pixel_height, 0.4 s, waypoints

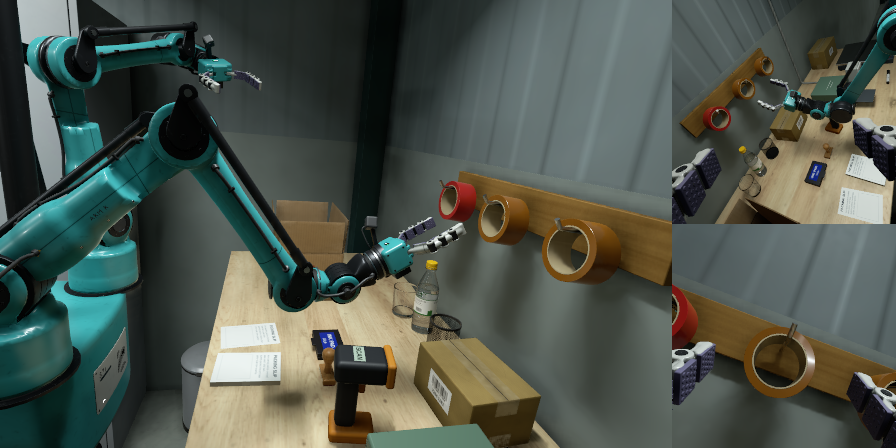R 250 175 745, 84 -49 24, 18 -16 -97, 116. L -269 -85 1058, 70 36 -62, -70 19 -69, 116. Camera 559, 2 25 97, 100 -8 0

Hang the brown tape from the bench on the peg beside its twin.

R438224382500500500500 L239087643500500500500
